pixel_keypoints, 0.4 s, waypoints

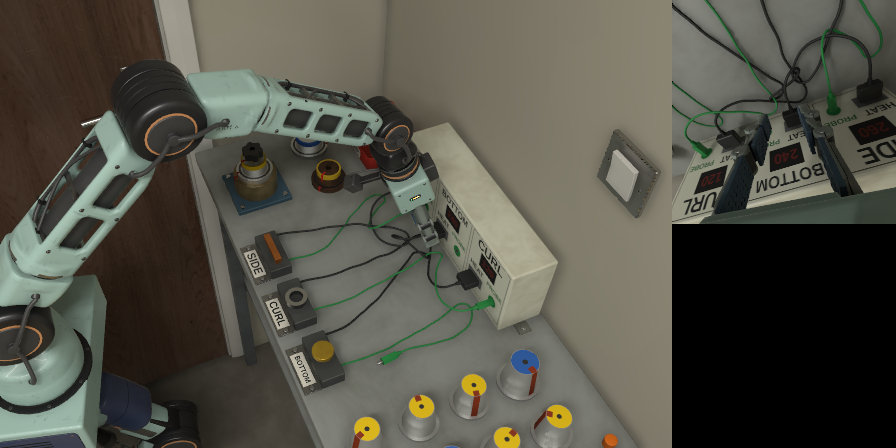R 154 3 1307, 30 52 80, -31 -74 60, 41. Camera 1083, 0 -65 -76

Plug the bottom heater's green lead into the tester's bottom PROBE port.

R571466451569554455583512452
